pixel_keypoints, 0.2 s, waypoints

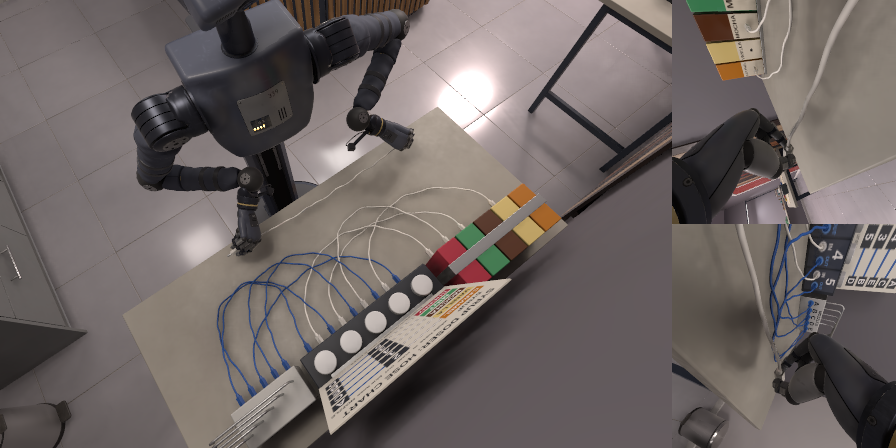R -303 78 1074, -65 67 35, 62 74 -26, 4, tips 16 33 124, 16 60 125, 7 45 63, -10 42 56, -22 42 51. L 247 -299 1219, 60 -30 74, -66 -71 25, 4, tips 16 -34 124, 16 -60 125, 7 -45 63, -11 -42 56, -22 -42 51. Base. Camera 1937, -2 -38 -92

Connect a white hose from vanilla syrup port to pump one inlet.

R430505484407547476410552479t499508498i501492498m500499500r500500500l501499500 L563386475578379477581383479t499492498i501508498m500501500r500500500l500500500 B500500500
